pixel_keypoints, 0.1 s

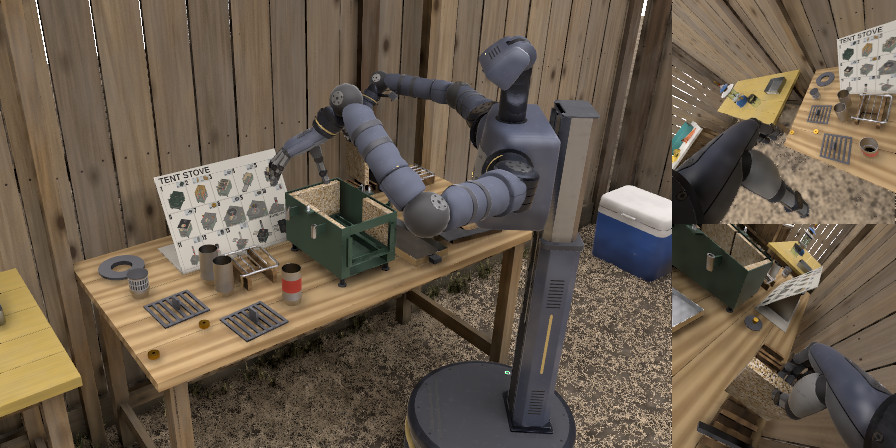R 78 -303 2540, -1 89 46, -82 26 -52, 14, tips 16 32 124, 21 62 125, 4 62 125, -13 60 122, -28 59 110. L -82 -105 1639, 0 89 46, 100 4 -6, 96, tips 15 12 123, 21 -106 124, 4 -106 125, -13 -107 122, -28 -104 102. Base. Camera 1836, 1 -89 -46

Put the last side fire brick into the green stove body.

R515319481517368480513370483t500517494i500488496m501495498r500497499 L463358500 B500500500
